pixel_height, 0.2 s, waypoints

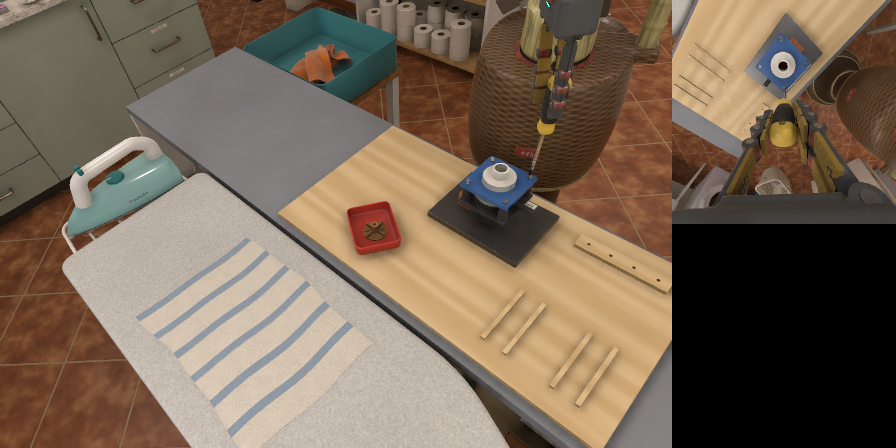R 280 459 626, 7 100 1, 3 -1 100, 31. Camera 747, -9 75 66, 99 12 0

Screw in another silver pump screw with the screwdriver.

R550100282500500500491
